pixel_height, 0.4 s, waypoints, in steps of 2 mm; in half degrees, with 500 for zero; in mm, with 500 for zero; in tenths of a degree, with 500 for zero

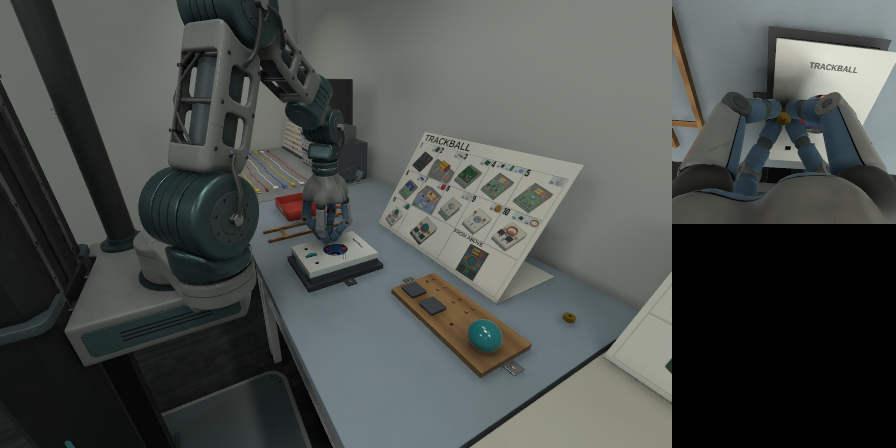R -31 361 670, -1 100 0, -22 0 -97, 15, tips 0 -17 157, 17 0 157, 0 16 157, -17 0 157. Base. Camera 1224, -1 45 90, 100 2 0

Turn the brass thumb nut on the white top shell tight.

R326233432500487500502t500498500i502500500m500502500r498500500 B500500500
